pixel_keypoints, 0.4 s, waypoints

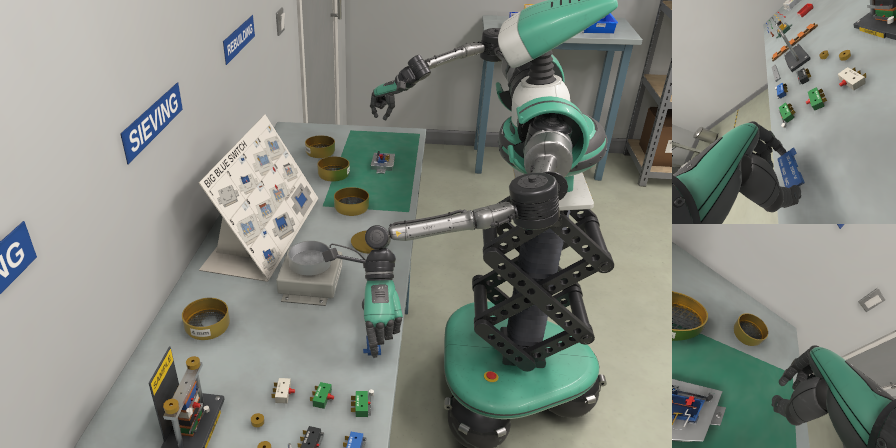R 153 -370 2107, -6 77 63, -90 -32 31, 7, tips 15 32 124, 16 63 125, 6 44 74, -10 40 66, -21 39 59. L 79 250 1303, 2 85 53, -2 -53 85, 31, tips 14 -13 124, 15 -75 125, 6 -43 65, -9 -40 58, -21 -41 53. Base. Camera 953, -2 -84 -54

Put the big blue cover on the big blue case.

R547289500548339499539335501i500500500m500500500r500500500l500500500 L537603495535661491537679500t501489499i501511498m500499498r499499499l500499498 B500500500
